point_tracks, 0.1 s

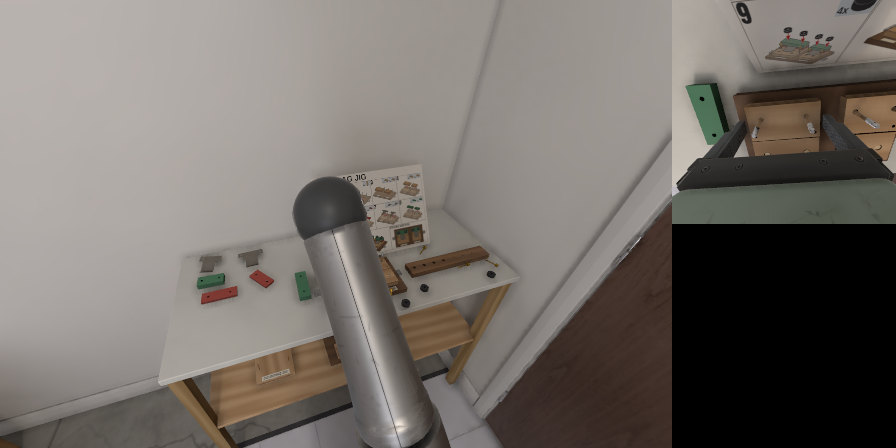R 12 150 861, 0 81 59, 95 -18 25, 110. Base. Camera 678, 0 -81 -59
0: (339.1, 241.0, 0.790)
1: (319.0, 274.6, 0.845)
2: (357.8, 265.6, 0.877)
base: (0.000, 0.000, 0.000)

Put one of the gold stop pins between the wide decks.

0: (344.6, 235.7, 0.779)
1: (324.0, 270.7, 0.831)
2: (363.9, 262.8, 0.859)
